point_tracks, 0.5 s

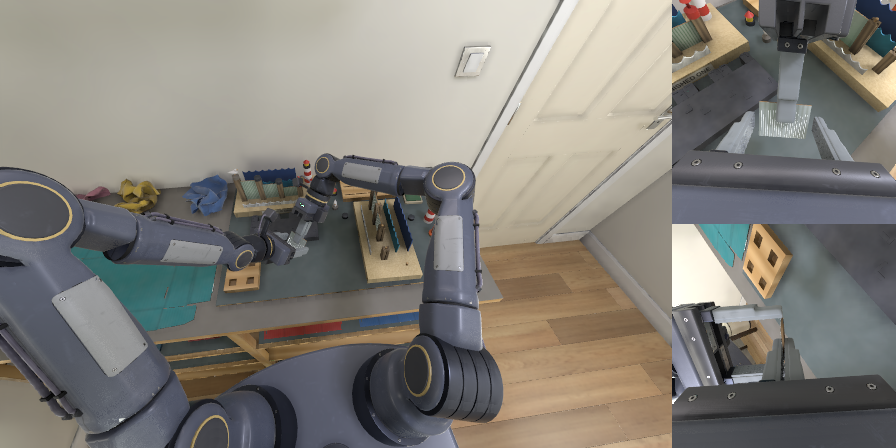R -111 43 746, -43 87 22, 44 -1 90, 2. L -123 57 740, 44 0 90, 79 48 -38, 70. Base. Head -13 52. Camera 746, 0 -61 -79
0: (314.1, 201.1, 0.719)
1: (295.2, 237.8, 0.736)
2: (299.4, 237.3, 0.755)
10: (264.7, 245.9, 0.633)
11: (304.4, 250.6, 0.723)
12: (282.0, 234.7, 0.758)
base: (0.000, 0.000, 0.000)
head: (-0.225, 0.908)

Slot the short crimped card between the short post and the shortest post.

0: (317.7, 200.3, 0.713)
1: (299.0, 237.0, 0.736)
2: (303.1, 236.5, 0.753)
10: (249.9, 244.3, 0.602)
11: (292.1, 249.9, 0.695)
12: (269.4, 235.1, 0.728)
